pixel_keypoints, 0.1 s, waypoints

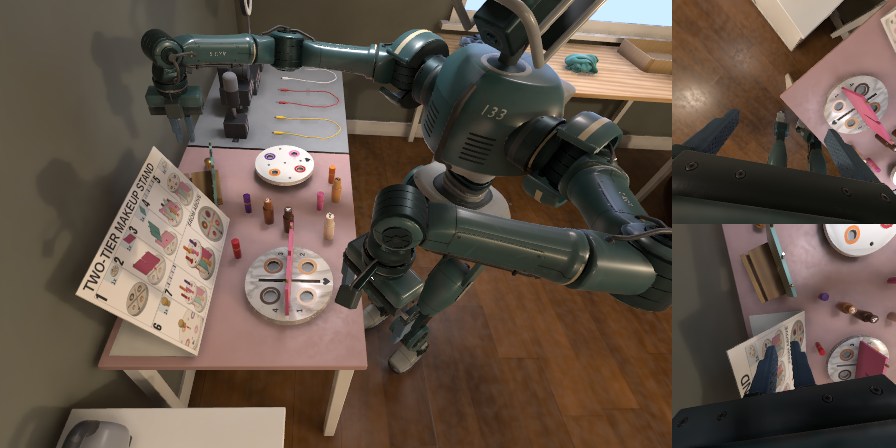R -366 -213 882, -9 65 75, 99 -6 16, 18. L 57 131 580, -8 67 74, -60 -62 50, 110. Base. Camera 836, 8 -67 -74

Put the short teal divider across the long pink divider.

R338300503342368503358368503 L546553502508577502561666501 B516490432
